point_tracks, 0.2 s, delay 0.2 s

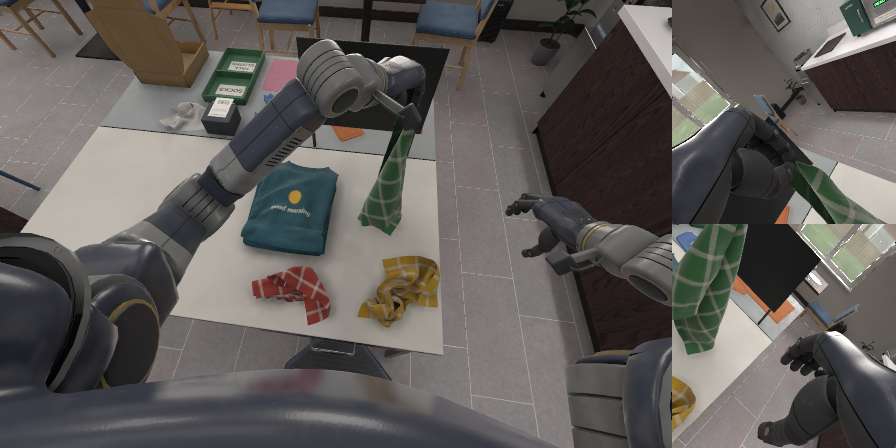R 375 14 569, -2 31 95, -12 -94 31, 73, tips 15 3 124, 21 90 125, 4 90 125, -12 92 122, -27 91 109. L 137 -219 541, 29 20 93, -64 77 3, 0, tips 15 -44 122, 22 -56 125, 5 -51 123, -12 -49 122, -28 -51 110. Base. Head 8 62. Camera 1682, 0 -47 -88
0: (567.1, 208.9, 0.455)
1: (527.3, 252.4, 0.555)
2: (512.4, 209.0, 0.583)
3: (0.015, 0.003, 0.124)
4: (0.021, 0.090, 0.125)
5: (0.004, 0.090, 0.125)
6: (-0.012, 0.092, 0.122)
7: (-0.027, 0.091, 0.109)
10: (401.1, 63.9, 0.429)
11: (402.4, 113.5, 0.541)
12: (409.0, 105.3, 0.541)
13: (0.015, -0.044, 0.122)
14: (0.022, -0.056, 0.125)
15: (0.005, -0.051, 0.123)
16: (-0.012, -0.049, 0.122)
17: (-0.028, -0.051, 0.110)
base: (0.000, 0.000, 0.000)
head: (0.141, 1.081)

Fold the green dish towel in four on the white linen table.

0: (567.0, 208.9, 0.455)
1: (527.2, 252.5, 0.555)
2: (512.3, 208.9, 0.583)
3: (0.015, 0.002, 0.124)
7: (-0.028, 0.092, 0.108)
10: (407.4, 61.6, 0.424)
11: (404.0, 112.4, 0.538)
12: (408.9, 103.6, 0.539)
13: (0.017, -0.054, 0.118)
14: (0.020, -0.047, 0.122)
15: (0.005, -0.050, 0.123)
